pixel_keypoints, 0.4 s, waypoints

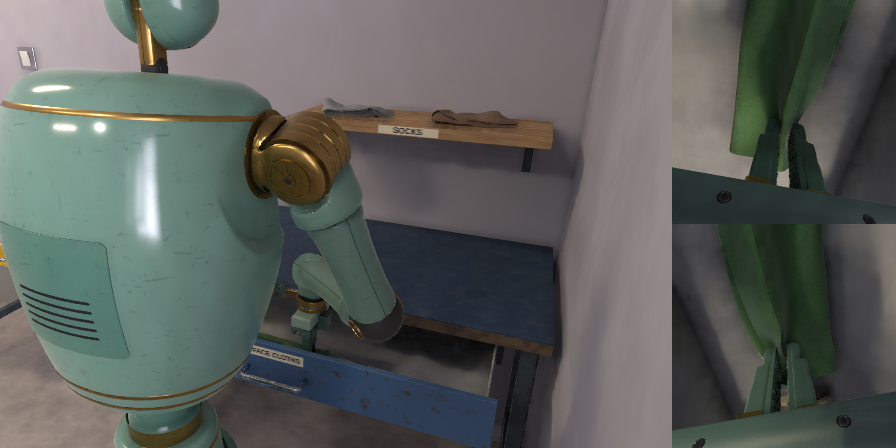R -64 298 1197, -7 92 38, 38 -33 87, 8. L -227 270 1256, 3 94 34, -38 32 -87, 10. Base. Camera 1390, 2 -93 -36

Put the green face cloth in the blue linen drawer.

R477621507472690509476682504 L405597507407664509412657504
